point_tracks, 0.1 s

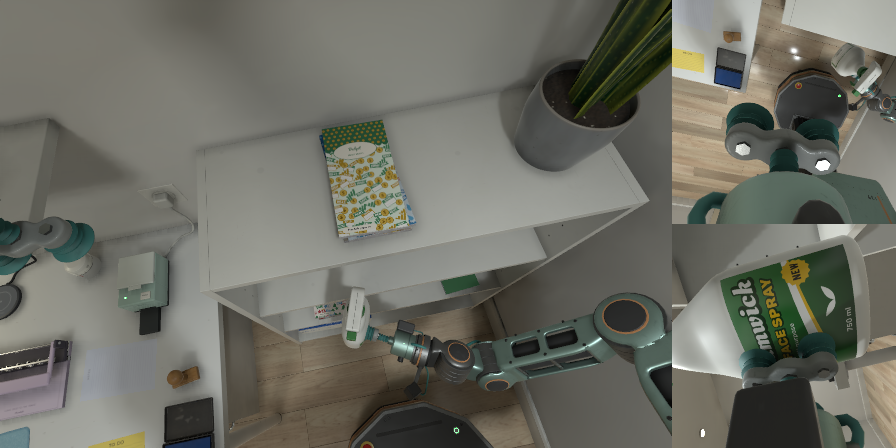R 66 238 759, -94 -26 22, 10 41 91, 0. L -228 19 268, 6 41 91, 98 -20 2, 40. Camera 1620, -6 -40 -91
0: (419.4, 349.5, 0.733)
1: (365.1, 330.6, 0.750)
2: (365.3, 331.8, 0.768)
10: (-177.4, 158.5, 0.158)
11: (80.2, 239.8, 0.268)
12: (3.2, 255.1, 0.267)

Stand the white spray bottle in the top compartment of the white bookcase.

0: (420.6, 349.9, 0.740)
1: (366.9, 330.9, 0.757)
2: (367.0, 332.0, 0.776)
10: (-177.6, 158.7, 0.157)
11: (81.2, 240.2, 0.267)
12: (3.8, 255.6, 0.266)
